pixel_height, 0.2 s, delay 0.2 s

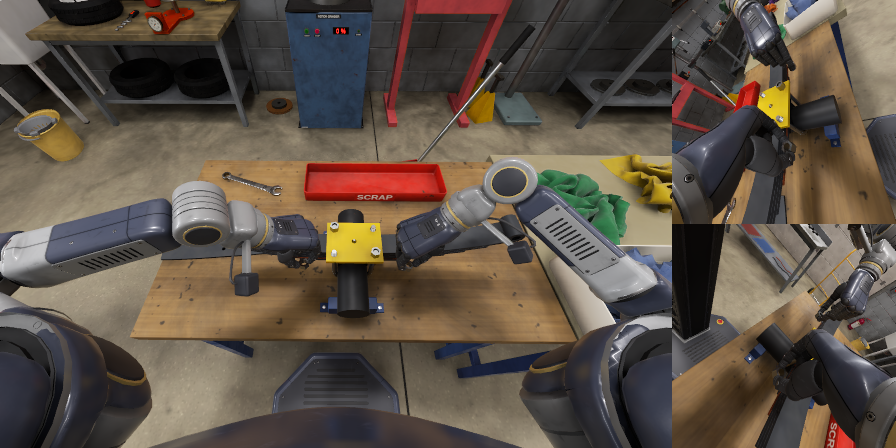R 155 486 224, 0 100 0, -97 0 -25, 5, tips 15 33 124, 16 61 126, 7 45 63, -10 43 56, -22 42 51. L -68 477 226, 0 100 0, -92 0 -39, 5, tips 15 -33 124, 16 -61 125, 7 -45 63, -10 -43 56, -22 -42 51. Base. Head 0 56. Camera 645, 0 83 56, 100 0 0

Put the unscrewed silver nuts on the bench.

R413291094500521499495t502510497i501490496m500499500r500500500l500500500 L293287107500530500495t501490497i501510496m500500500r500500500l501501500 B500500500
